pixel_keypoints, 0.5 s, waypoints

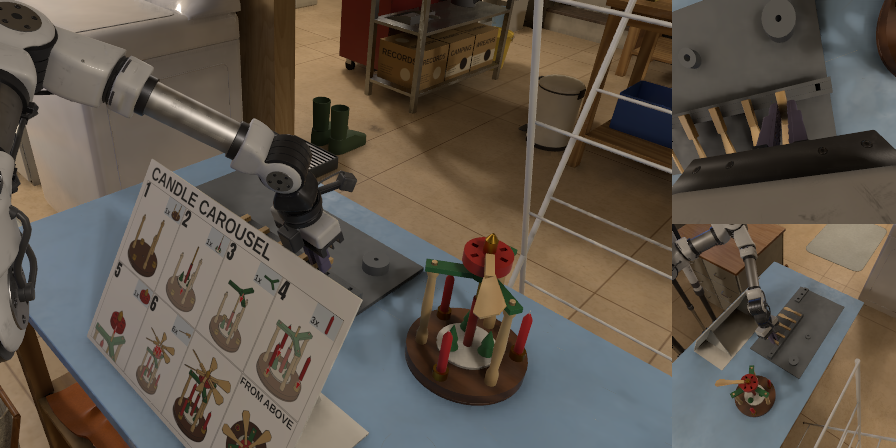R -27 63 993, 20 66 73, 70 43 -58, 11. Base. Camera 685, 5 -83 -56

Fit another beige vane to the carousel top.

R496430462515515450518525451 B500500500
